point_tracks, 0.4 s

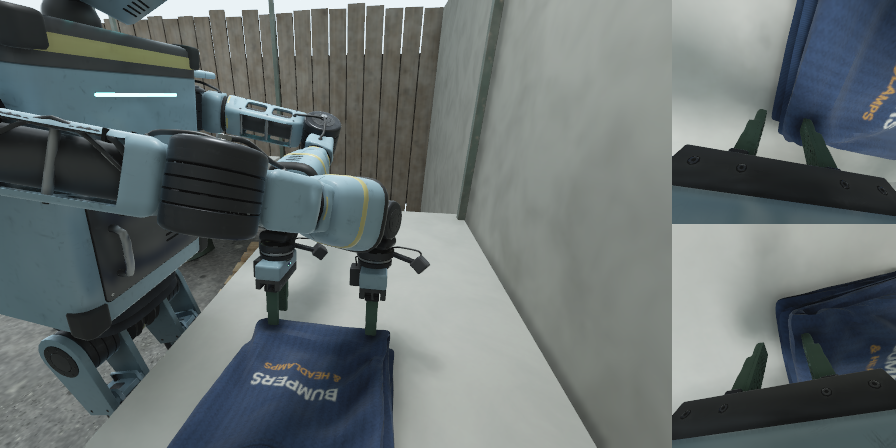R 70 191 592, -2 97 24, -16 23 -96, 45. L -120 181 620, -3 97 24, -16 23 -96, 45. Base. Camera 481, 0 -92 -39
0: (373.6, 262.5, 0.564)
1: (371.1, 311.1, 0.624)
2: (369.6, 328.9, 0.561)
10: (276.4, 255.5, 0.591)
11: (271.6, 318.7, 0.589)
12: (282.4, 302.7, 0.651)
base: (0.000, 0.000, 0.000)

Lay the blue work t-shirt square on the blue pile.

0: (373.6, 258.9, 0.570)
1: (371.4, 304.2, 0.638)
2: (369.8, 323.7, 0.573)
10: (277.8, 251.7, 0.597)
11: (274.0, 313.5, 0.600)
12: (284.8, 296.0, 0.664)
